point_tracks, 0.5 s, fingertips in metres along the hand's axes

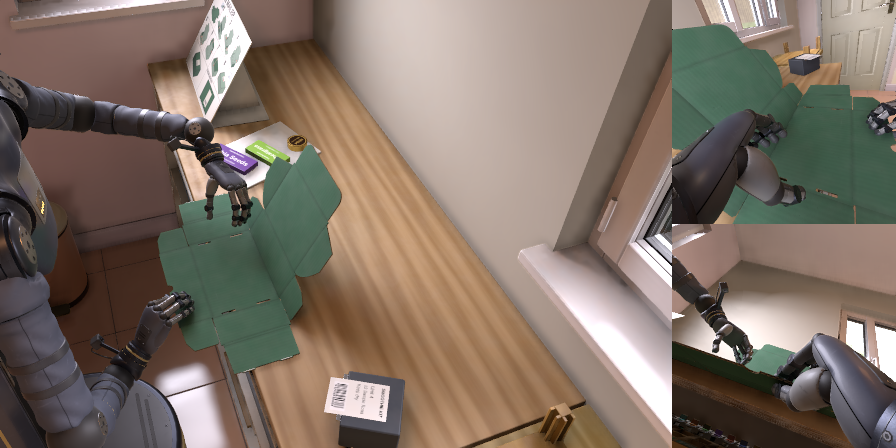R -348 170 1441, 62 -43 66, 16 -75 -64, 0, tips 16 38 124, 21 52 126, 5 54 126, -12 54 121, -27 53 109. L -273 -15 1540, -9 97 21, -84 -18 51, 71, tips 14 -4 125, 21 -89 125, 4 -90 125, -12 -90 122, -27 -90 109. Base. Camera 1945, 4 -73 -69
0: (137.4, 326.2, 1.362)
1: (181.0, 300.9, 1.447)
2: (181.1, 295.0, 1.434)
3 thumb: (0.016, 0.038, 0.124)
4 index: (0.021, 0.052, 0.126)
5 middle: (0.005, 0.054, 0.126)
6 ring: (-0.012, 0.054, 0.121)
7 little: (-0.027, 0.053, 0.109)
10: (224.7, 167.5, 1.515)
11: (208.2, 213.5, 1.563)
12: (236.4, 220.2, 1.517)
13 thumb: (0.014, -0.004, 0.125)
14 index: (0.021, -0.089, 0.125)
15 middle: (0.004, -0.090, 0.125)
16 ring: (-0.012, -0.090, 0.122)
17 little: (-0.027, -0.090, 0.109)
base: (0.000, 0.000, 0.000)

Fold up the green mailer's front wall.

0: (137.5, 326.4, 1.362)
1: (181.1, 301.1, 1.447)
2: (181.2, 295.1, 1.435)
3 thumb: (0.018, 0.051, 0.120)
4 index: (0.020, 0.045, 0.123)
5 middle: (0.005, 0.052, 0.125)
6 ring: (-0.013, 0.053, 0.121)
7 little: (-0.026, 0.052, 0.109)
10: (230.0, 206.0, 1.436)
11: (223.8, 236.3, 1.538)
12: (240.2, 257.9, 1.479)
13 thumb: (0.015, -0.004, 0.125)
14 index: (0.021, -0.090, 0.125)
17 little: (-0.027, -0.092, 0.109)
